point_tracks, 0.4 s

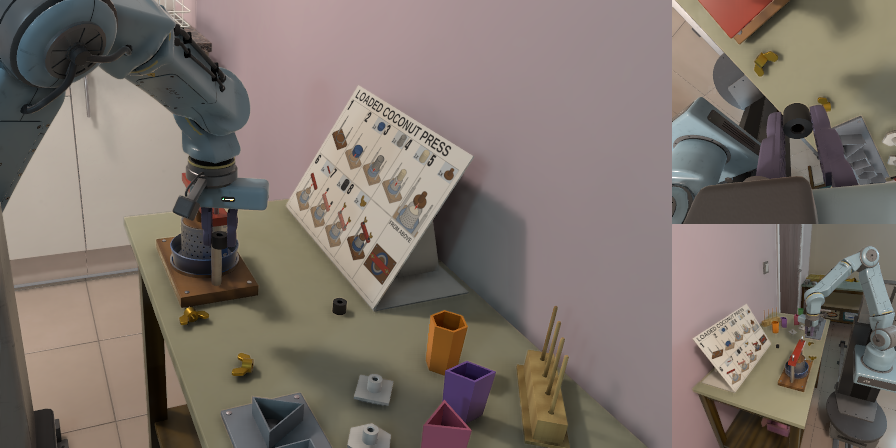R -177 17 968, -8 89 44, 100 6 6, 22. Camera 612, 8 -89 -44
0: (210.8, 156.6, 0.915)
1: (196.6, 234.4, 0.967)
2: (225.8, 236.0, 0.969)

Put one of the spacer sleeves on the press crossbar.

0: (211.2, 106.2, 0.941)
1: (199.2, 183.3, 0.997)
2: (222.7, 187.6, 0.990)
